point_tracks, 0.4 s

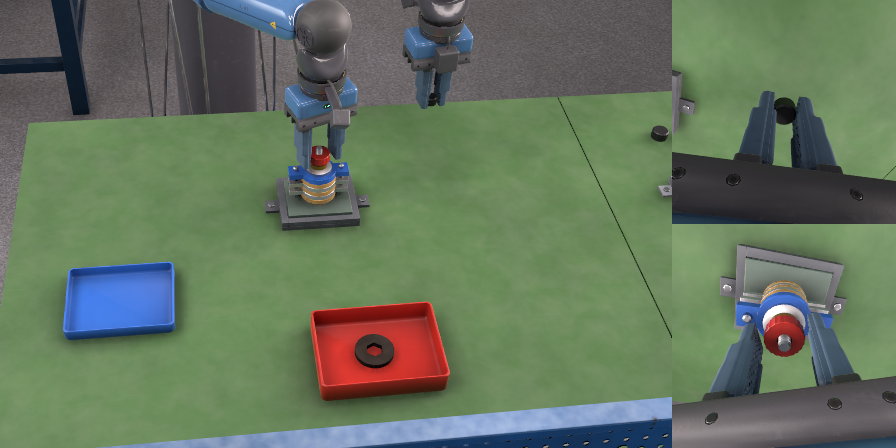R -25 -107 1464, -4 71 70, -88 30 -36, 42. L 152 -204 1554, -4 71 70, 96 -18 23, 19. Base. Camera 1059, 4 -71 -70
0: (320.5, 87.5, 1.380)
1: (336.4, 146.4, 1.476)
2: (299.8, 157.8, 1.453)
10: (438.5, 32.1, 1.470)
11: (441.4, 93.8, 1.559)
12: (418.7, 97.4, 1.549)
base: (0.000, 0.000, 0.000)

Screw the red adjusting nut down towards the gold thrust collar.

0: (320.6, 87.5, 1.380)
1: (324.7, 149.7, 1.468)
2: (312.0, 154.0, 1.460)
10: (438.5, 32.0, 1.470)
11: (435.9, 94.7, 1.556)
12: (424.2, 96.5, 1.552)
